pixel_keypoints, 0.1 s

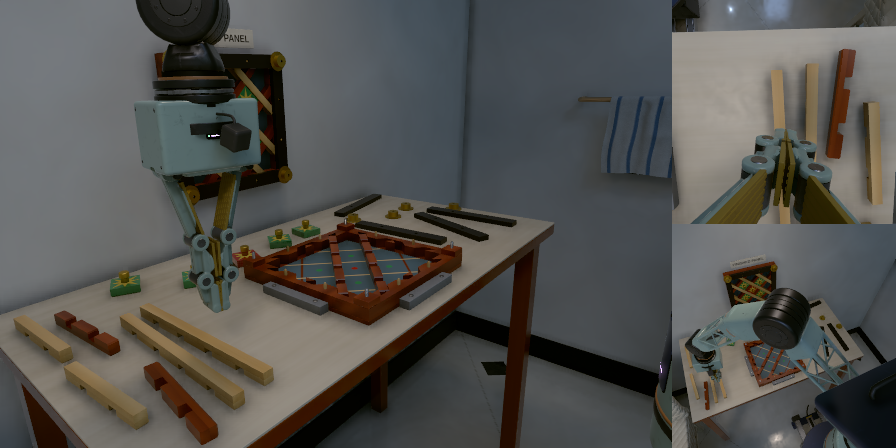R -155 88 608, 2 96 28, -78 19 -60, 0. Base. Camera 359, -3 -96 -29

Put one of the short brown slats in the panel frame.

R353487446383618466345637434 B500500500
